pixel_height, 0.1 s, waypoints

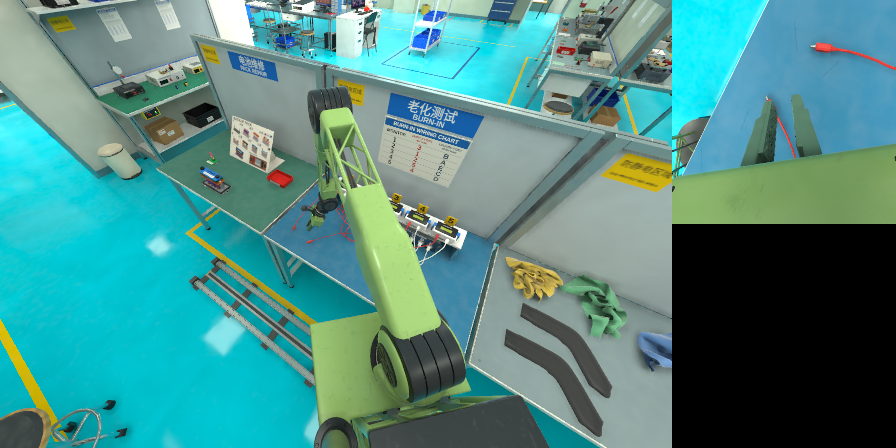R -158 1000 750, -50 86 -9, -18 0 98, 21. Base. Head -10 52. Camera 1088, 0 79 62, 100 0 0

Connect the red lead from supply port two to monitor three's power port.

R309236051500469500501 B500500500 E499500
